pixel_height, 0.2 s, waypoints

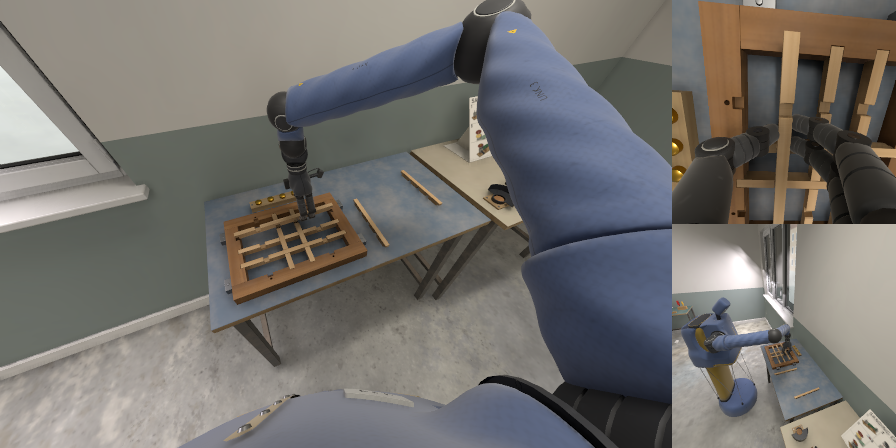R -116 577 589, 2 100 -3, 40 -4 -92, 9, tips 0 -16 176, 15 16 178, -15 16 178. Base. Head -5 47. Camera 644, 0 74 68, 100 0 0

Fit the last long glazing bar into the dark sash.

R303212058500500500491t500528486i500476489m500475489 B500500500
